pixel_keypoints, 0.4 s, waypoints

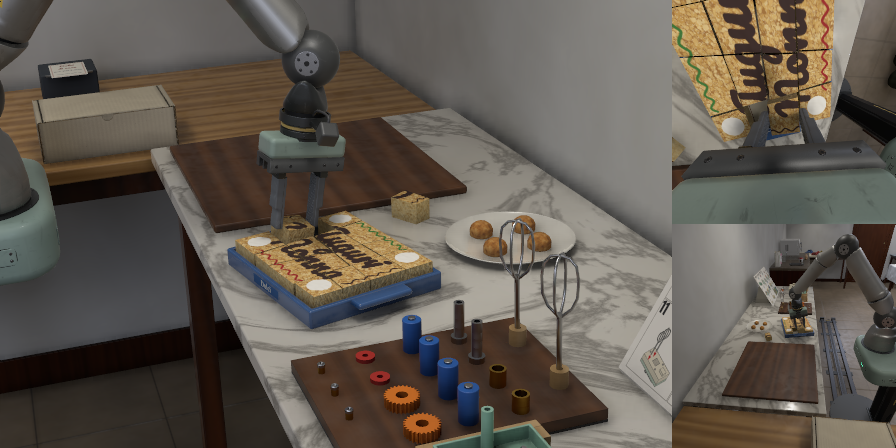R -57 -8 1533, -11 94 32, -89 5 -45, 43. Base. Camera 1441, -5 -92 -38

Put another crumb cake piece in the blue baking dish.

R466377503476500502439503503
